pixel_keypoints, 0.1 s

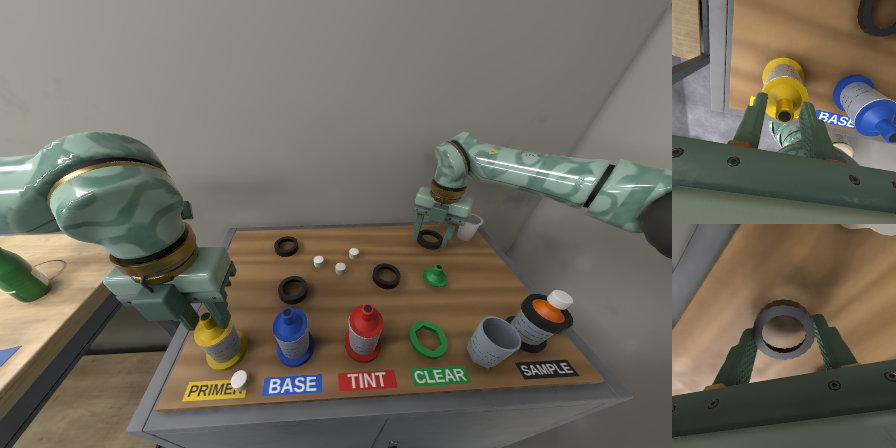R 240 33 568, 0 78 62, 86 31 -40, 58. L -183 135 319, 0 79 62, 100 -4 4, 34. Base. Camera 418, 0 -79 -62

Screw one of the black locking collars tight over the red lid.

R604455419575515421605526438 L331552494 B500500500
